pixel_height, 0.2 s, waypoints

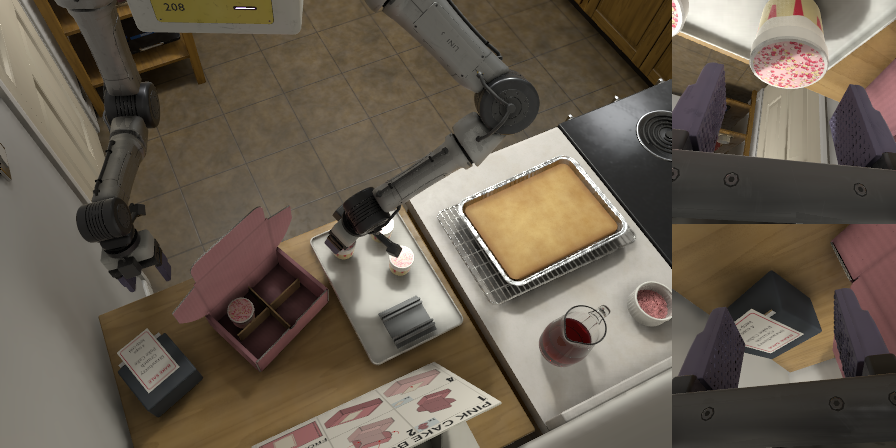R -385 1081 466, 23 95 -23, 95 -17 25, 66. L 18 1149 599, -23 95 21, -69 0 -73, 76. Base. Camera 1242, 0 88 48, 100 0 0

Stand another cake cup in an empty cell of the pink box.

R147275162500500500500 L344233093501500499500 B500500500
